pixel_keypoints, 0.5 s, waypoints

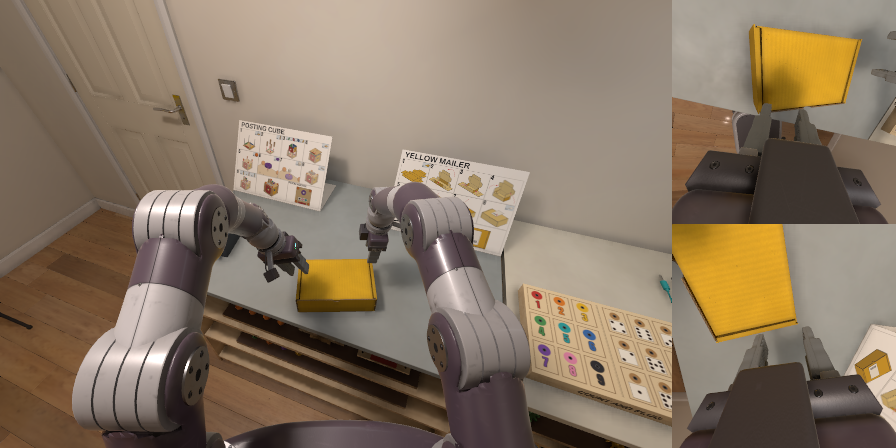R 106 82 885, -5 62 78, -1 -79 62, 48. L -103 121 804, 37 57 74, 93 -16 -33, 34. Base. Camera 818, 0 -72 -69

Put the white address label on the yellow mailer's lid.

R541503500535550507533528494 L439531500470563499453566499 B500500500
